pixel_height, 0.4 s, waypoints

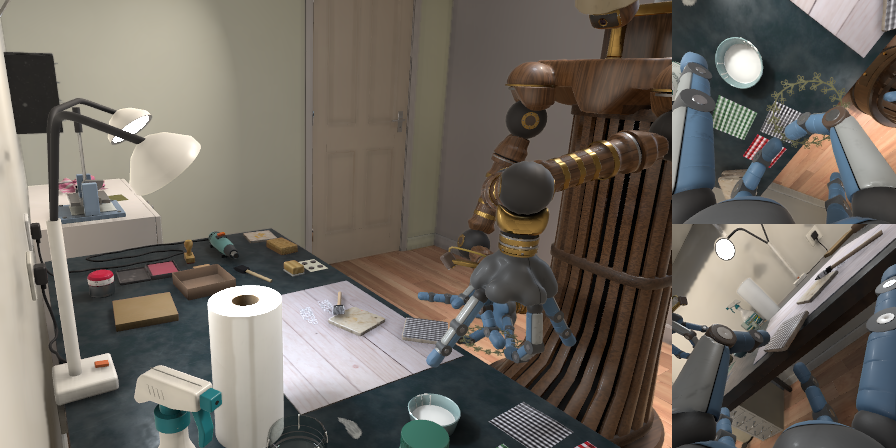R 300 558 1093, -85 0 -52, 0 100 0, 56, tips 0 -41 179, 146 0 158, 0 34 179, -146 0 157. L 292 442 752, 0 100 0, -28 0 96, 13, tips 0 15 163, 131 0 170, 0 -17 163, -130 0 170. Camera 568, 1 28 96, 100 -2 0

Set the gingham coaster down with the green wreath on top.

R456319010500500500484t500511497i499500500m500491497r501500501 L503351126500500500487t500497498i501500500m500505497r498500499
